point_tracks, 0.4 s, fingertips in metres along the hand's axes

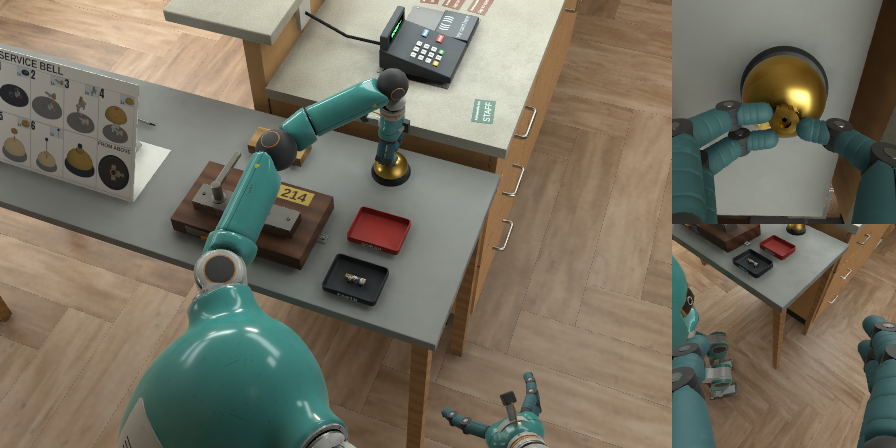R 259 294 1344, -16 -29 94, 94 -33 6, 126, tips 0 -75 146, 12 74 147, -12 74 147. L 139 -168 1983, 5 62 78, 40 -73 55, 15, tips 0 18 129, 12 -17 131, -12 -12 130. Base. Camera 1520, -5 -62 -79
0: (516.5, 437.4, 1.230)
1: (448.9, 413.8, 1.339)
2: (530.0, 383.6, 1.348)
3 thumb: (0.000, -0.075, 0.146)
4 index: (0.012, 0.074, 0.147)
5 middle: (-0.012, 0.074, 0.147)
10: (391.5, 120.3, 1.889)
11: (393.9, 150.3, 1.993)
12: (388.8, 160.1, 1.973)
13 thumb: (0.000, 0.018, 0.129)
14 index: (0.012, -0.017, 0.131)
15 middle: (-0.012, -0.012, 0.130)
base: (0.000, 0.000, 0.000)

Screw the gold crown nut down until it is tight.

0: (516.3, 437.4, 1.230)
1: (448.8, 413.7, 1.339)
2: (529.9, 383.6, 1.348)
10: (390.3, 121.0, 1.887)
11: (394.2, 154.9, 1.983)
12: (386.4, 156.7, 1.980)
13 thumb: (0.000, 0.010, 0.126)
14 index: (0.012, -0.010, 0.128)
15 middle: (-0.012, -0.006, 0.127)
